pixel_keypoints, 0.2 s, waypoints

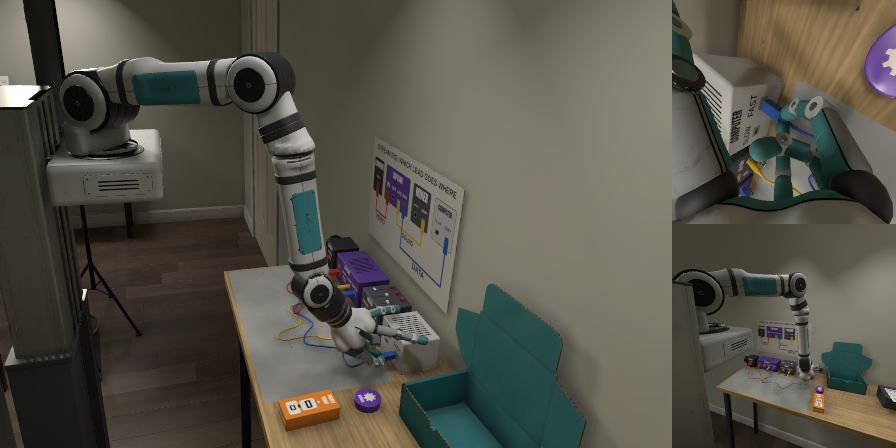R 97 295 1167, 57 67 48, -79 31 53, 88, tips 0 -124 123, 9 -5 141, -12 -17 93, -8 8 142, -112 -36 129. Base. Camera 745, 5 -93 -37

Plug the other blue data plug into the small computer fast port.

R513648500561689501524700499t500499500i487506490r510489489l499500499 B500501500
